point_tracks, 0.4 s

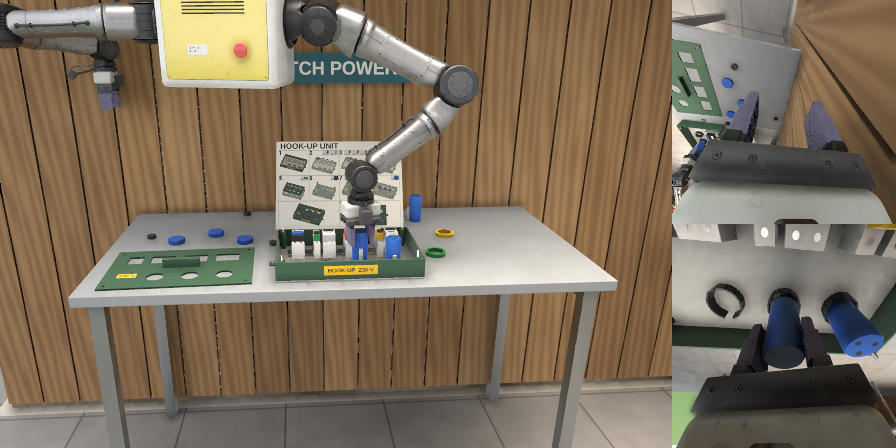R 64 40 1472, 0 94 33, 95 -11 30, 41. L -724 -383 1771, -1 95 33, -8 -33 94, 58. Base. Camera 614, 0 -94 -33
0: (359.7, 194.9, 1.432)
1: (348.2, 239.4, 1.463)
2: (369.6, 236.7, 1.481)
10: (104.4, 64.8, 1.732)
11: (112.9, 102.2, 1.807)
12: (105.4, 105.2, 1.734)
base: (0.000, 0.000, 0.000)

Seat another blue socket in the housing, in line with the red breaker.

0: (359.6, 202.6, 1.438)
1: (349.8, 246.5, 1.471)
2: (367.7, 244.2, 1.486)
